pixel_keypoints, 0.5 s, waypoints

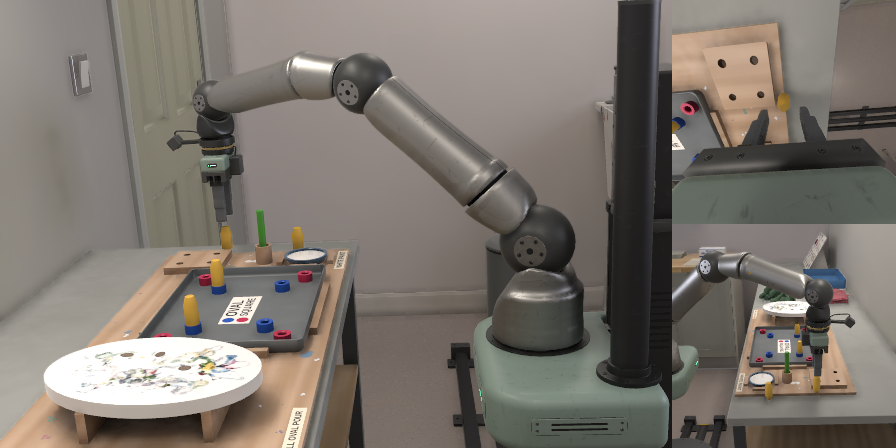R -224 -24 1652, 6 96 26, 9 -27 96, 44. Base. Camera 1317, -7 -96 -26

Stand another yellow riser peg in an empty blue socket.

R385430508
